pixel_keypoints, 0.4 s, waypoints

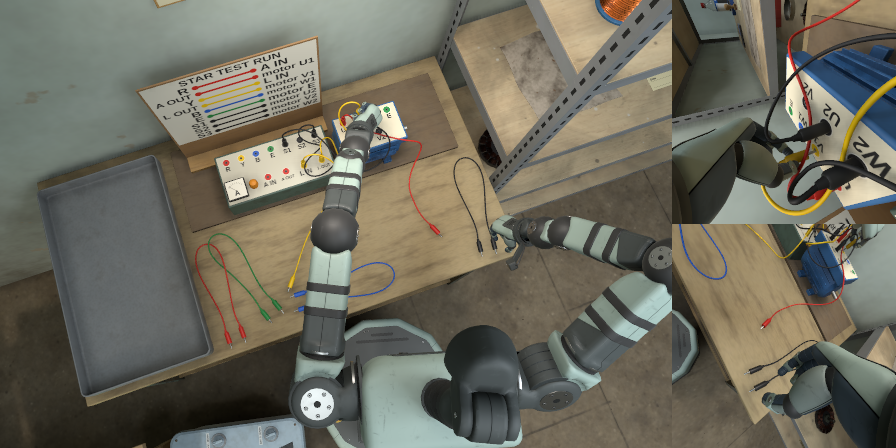R 415 48 1322, 19 50 85, -54 -67 51, 17, tips 12 19 104, 13 60 105, 6 36 62, -8 34 55. L 59 -285 1364, -40 -44 81, -84 53 -12, 1, tips 12 -30 103, 13 -50 105, 6 -38 52, -8 -36 47. Base. Camera 2268, 0 -24 -97

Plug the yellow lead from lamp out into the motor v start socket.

R668491500668533501659521499t500500500m500500500r500500500 L543353498520335498524331498t501494499i501508498m500500501r500500500 B500500500
